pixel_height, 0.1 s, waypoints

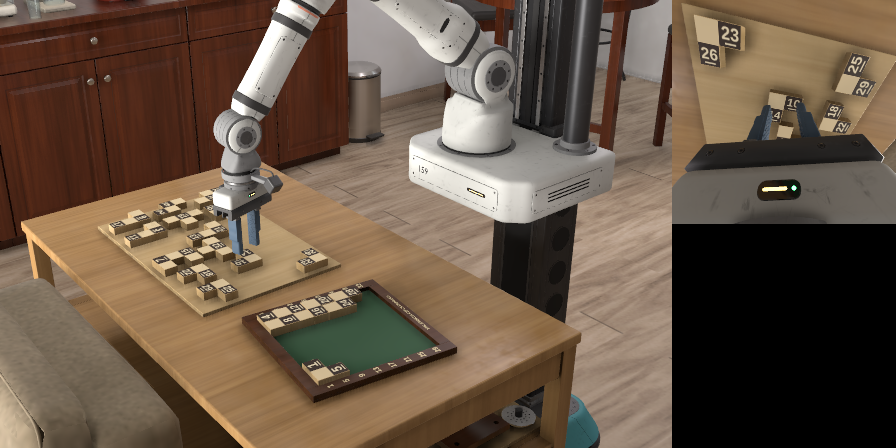R -184 775 1549, 1 100 0, -60 0 -80, 36. Base. Camera 835, -1 43 90, 100 2 0

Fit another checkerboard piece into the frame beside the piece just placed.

R236240052500518501500 B501500500
